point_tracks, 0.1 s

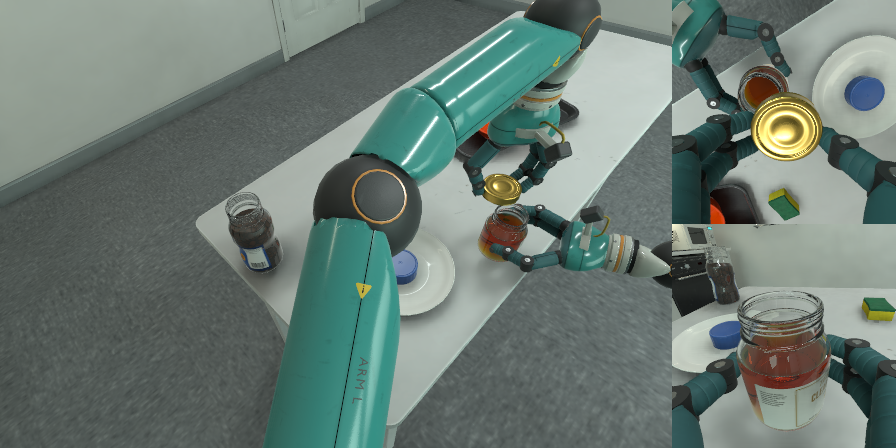R 298 16 650, -84 -18 51, 48 -70 54, 61, tips 0 -39 145, 12 39 147, -12 40 147. L 257 -63 572, 8 64 77, -98 19 -6, 49, tips 0 36 145, 12 -32 146, -12 -28 146. Camera 611, -9 -64 -77
0: (584.4, 246.9, 0.589)
1: (498.4, 248.9, 0.629)
2: (509.0, 216.4, 0.672)
3: (0.000, -0.039, 0.145)
4: (0.012, 0.039, 0.147)
5: (-0.012, 0.040, 0.147)
10: (524.7, 115.7, 0.480)
11: (479.2, 186.4, 0.570)
12: (521.3, 178.1, 0.574)
13: (0.000, 0.036, 0.145)
14: (0.012, -0.032, 0.146)
15: (-0.012, -0.028, 0.146)

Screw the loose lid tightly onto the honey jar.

0: (584.7, 246.6, 0.588)
1: (499.6, 245.4, 0.632)
2: (508.2, 218.9, 0.667)
3: (0.000, -0.004, 0.134)
4: (0.012, 0.010, 0.140)
5: (-0.012, 0.011, 0.140)
10: (548.2, 111.8, 0.463)
11: (502.0, 183.7, 0.554)
12: (536.5, 178.1, 0.556)
13: (0.000, 0.003, 0.134)
14: (0.012, -0.004, 0.138)
15: (-0.012, -0.003, 0.138)
